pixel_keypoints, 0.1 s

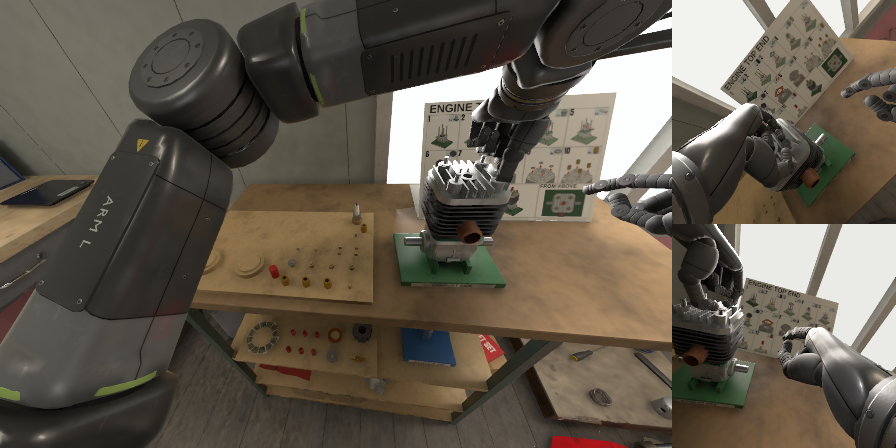R 375 8 308, -25 35 90, 27 -87 42, 0, tips 33 78 94, 29 110 121, 5 40 64, -10 38 59, -22 37 55. L 249 -75 345, 8 77 64, -41 61 -68, 5, tips 18 -32 107, 18 -59 108, 7 -44 65, -10 -42 58, -21 -41 52. Base. Head 25 30. Camera 410, -8 -77 -64

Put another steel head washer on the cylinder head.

R902441499771517499768498500t500501500i500500500m500500500r500499500l500500500 L697292499660431505659422495t500498498i501505497m500500500r500500500l500500500 B500500500
